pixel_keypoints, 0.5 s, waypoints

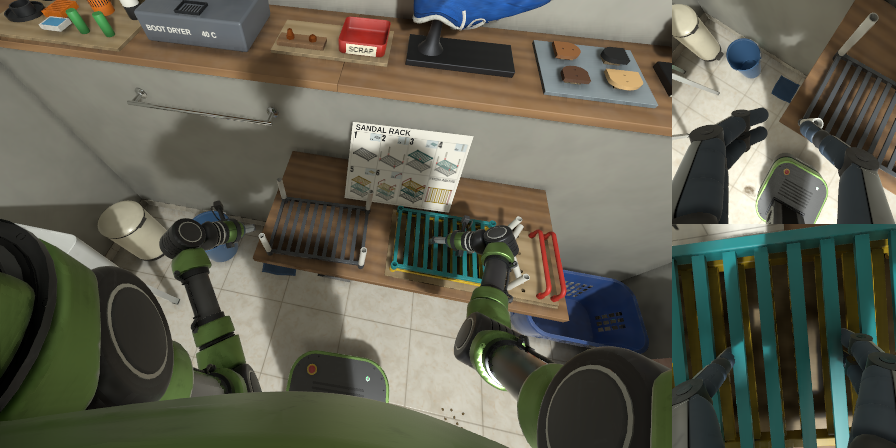R 401 73 1023, 7 15 99, 98 18 -10, 103, tips 0 -59 145, 12 63 147, -12 60 146. L -299 25 869, -13 4 99, 96 -24 13, 35, tips 0 27 145, 12 -25 147, -12 -25 146. Base. Camera 984, 0 -49 -87

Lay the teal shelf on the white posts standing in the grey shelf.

R631510437602513444634522444t500528500i500475501m500477502 L391511500409509499393514501t500500499i500500500m500500500 B500500500
